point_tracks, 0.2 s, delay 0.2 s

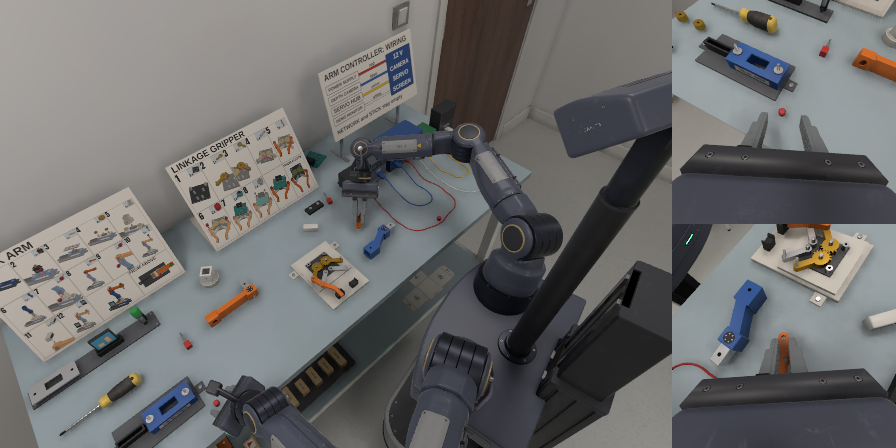R 74 -15 1278, -3 98 19, -98 -7 21, 13. L -260 410 920, -58 26 77, 43 -70 57, 46. Base. Camera 1007, -6 -64 -76
0: (359.7, 180.9, 1.255)
1: (363.1, 218.8, 1.274)
2: (353.0, 218.1, 1.281)
10: (243.5, 405.3, 0.828)
11: (230.4, 387.5, 0.939)
12: (213.7, 414.7, 0.901)
base: (0.000, 0.000, 0.000)

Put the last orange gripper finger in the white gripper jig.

0: (356.3, 180.9, 1.196)
1: (363.8, 218.0, 1.235)
2: (358.4, 217.4, 1.246)
10: (243.5, 405.5, 0.828)
11: (230.4, 387.6, 0.939)
12: (213.6, 414.9, 0.901)
